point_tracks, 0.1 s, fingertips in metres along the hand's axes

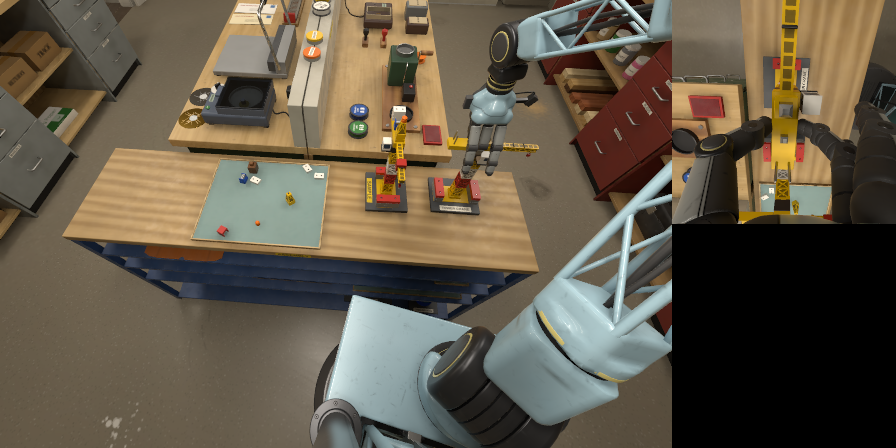R 396 -236 826, 9 48 87, -10 88 -47, 28, tips 0 -26 175, 30 100 175, 0 25 177, -30 95 176. Base. Camera 1698, 0 -49 -87
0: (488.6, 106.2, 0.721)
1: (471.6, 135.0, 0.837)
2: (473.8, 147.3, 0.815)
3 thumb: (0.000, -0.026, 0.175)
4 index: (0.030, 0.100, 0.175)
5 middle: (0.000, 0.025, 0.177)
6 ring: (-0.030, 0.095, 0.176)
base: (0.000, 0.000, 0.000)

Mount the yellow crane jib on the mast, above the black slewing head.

0: (488.6, 106.0, 0.721)
1: (471.7, 134.8, 0.836)
2: (473.9, 147.0, 0.814)
3 thumb: (0.000, -0.027, 0.175)
5 middle: (0.000, 0.026, 0.178)
6 ring: (-0.030, 0.094, 0.176)
